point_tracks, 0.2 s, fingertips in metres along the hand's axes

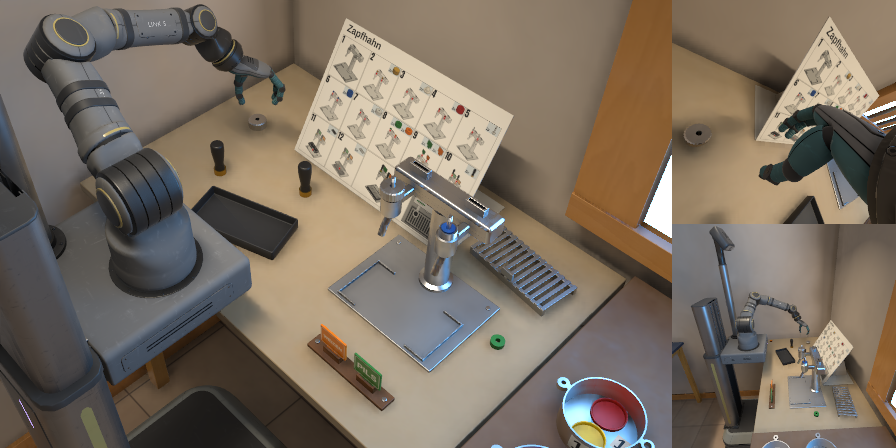R -157 -253 1667, -1 69 73, 99 -8 9, 53, tips 13 6 104, 20 72 105, 5 72 105. Base. Camera 1198, 1 -68 -73
0: (253.9, 47.8, 1.580)
1: (239.3, 99.0, 1.664)
2: (275.4, 96.6, 1.671)
3 thumb: (0.013, 0.006, 0.104)
4 index: (0.020, 0.072, 0.105)
5 middle: (0.005, 0.072, 0.105)
base: (0.000, 0.000, 0.000)

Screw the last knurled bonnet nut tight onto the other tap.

0: (253.2, 49.4, 1.632)
1: (239.8, 101.1, 1.711)
2: (273.6, 94.0, 1.728)
